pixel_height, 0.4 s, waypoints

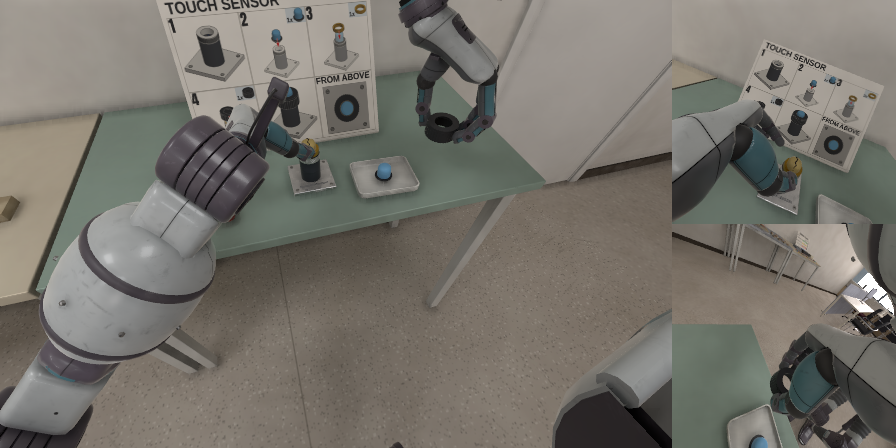R 190 294 449, 0 100 0, 85 0 -52, 44, tips 23 24 153, 30 88 154, 6 90 154. L -79 328 440, 53 64 56, 71 2 -70, 32, tips 21 -22 153, 21 -95 154, 8 -54 93. Base. Camera 441, 0 79 61, 100 0 0

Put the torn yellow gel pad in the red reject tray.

R444121146500500500485t501518497i499489497m501494498 L304140101500500500500t500501500i500500500m500500501
